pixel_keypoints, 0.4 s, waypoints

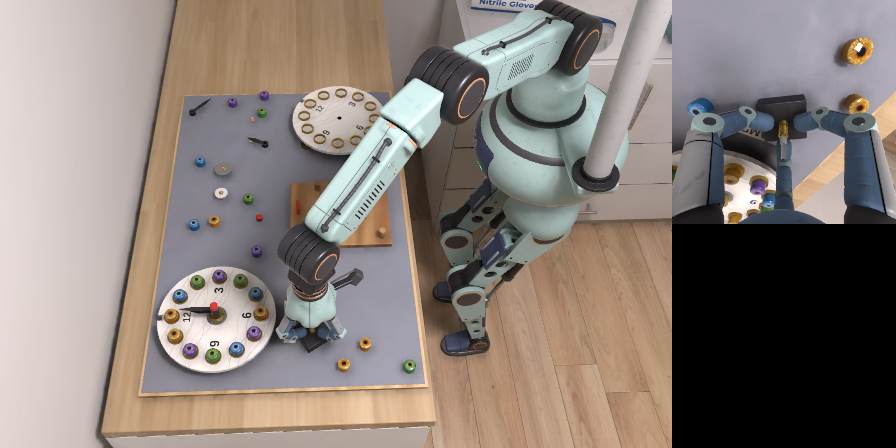R -43 195 1213, 0 60 80, -2 80 -60, 26, tips 0 -21 133, 18 10 133, -18 10 133. Base. Camera 1126, 0 -59 -81

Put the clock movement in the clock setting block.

R474606500476643497475668502t500506500i496497500m504498500 B500500500
